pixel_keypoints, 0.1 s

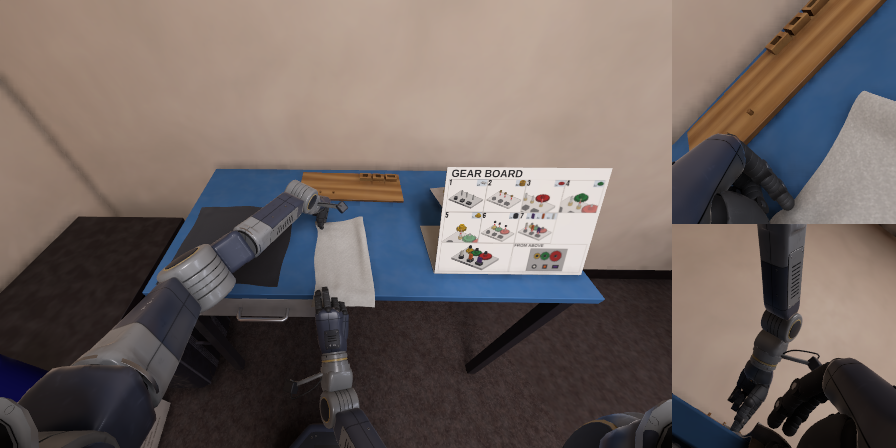R -36 196 677, -12 -44 89, -4 -90 -44, 11, tips 15 36 124, 24 61 126, 6 63 125, -10 41 59, -22 41 53. L -44 -5 867, 0 68 73, -26 71 -66, 6, tips 15 -30 124, 16 -60 125, 7 -44 73, -10 -41 64, -21 -40 58. Base. Head 0 46. Camera 1477, 0 -70 -72

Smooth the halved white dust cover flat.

R489667496486626510484594483t500476501i500519500m500518500r500500506l501498503 L485453490485496495486491487t499499500i500498500m500500501r500500501l500500500
